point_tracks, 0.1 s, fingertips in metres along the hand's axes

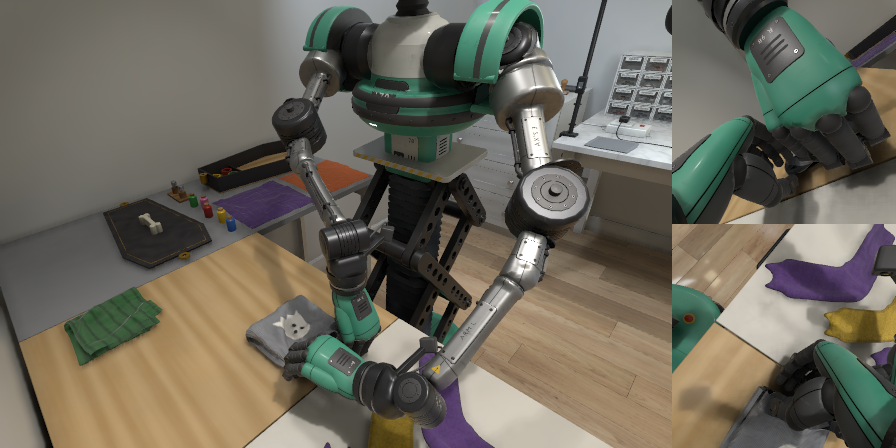R 18 202 723, -35 53 77, 59 76 -26, 17, tips 15 31 124, 21 63 126, 4 63 125, -13 64 122, -28 66 110. L -43 246 654, -46 53 72, 68 73 -11, 18, tips 15 -30 124, 21 -63 125, 4 -63 125, -12 -64 122, -28 -65 109. Base. Camera 1330, -5 -87 -50
0: (371.7, 307.4, 0.631)
1: (338.9, 322.5, 0.728)
2: (350.9, 339.1, 0.719)
3 thumb: (0.015, 0.031, 0.124)
4 index: (0.021, 0.063, 0.126)
5 middle: (0.004, 0.063, 0.125)
6 ring: (-0.013, 0.064, 0.122)
7 little: (-0.028, 0.066, 0.110)
10: (342.7, 346.9, 0.568)
11: (316.9, 376.8, 0.652)
12: (301.9, 359.6, 0.656)
13 thumb: (0.015, -0.030, 0.124)
14 index: (0.021, -0.063, 0.125)
15 middle: (0.004, -0.063, 0.125)
16 ring: (-0.012, -0.064, 0.122)
17 little: (-0.028, -0.065, 0.109)
base: (0.000, 0.000, 0.000)

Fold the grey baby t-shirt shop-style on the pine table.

0: (375.7, 307.5, 0.624)
1: (343.0, 324.1, 0.721)
2: (355.4, 340.8, 0.711)
4 index: (0.021, 0.062, 0.125)
10: (346.7, 348.4, 0.561)
11: (320.8, 379.4, 0.644)
12: (305.7, 362.2, 0.649)
13 thumb: (0.015, -0.031, 0.124)
